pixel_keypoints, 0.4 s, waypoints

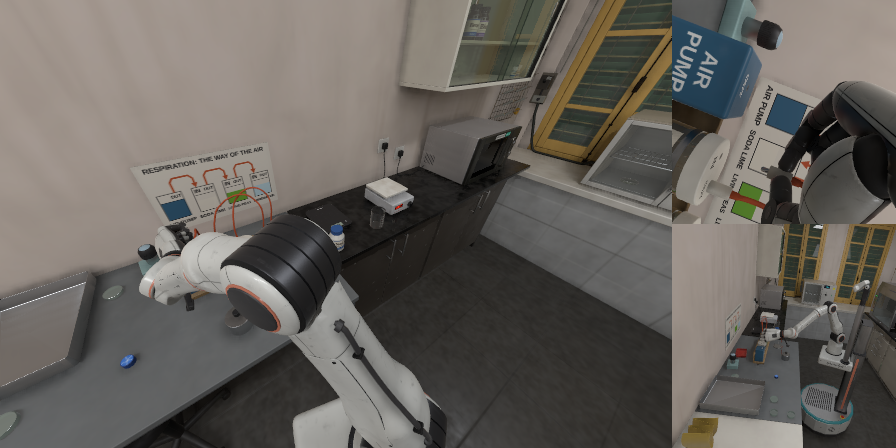R -453 49 764, 19 -31 93, -98 -14 15, 0, tips 26 51 154, 26 79 157, 9 64 88, -14 62 79, -31 59 72. Base. Camera 719, 0 -79 -62

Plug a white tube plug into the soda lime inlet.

R344550542375530538370528538t501514494i503488493m500501499r500500499l500501499 B500500500
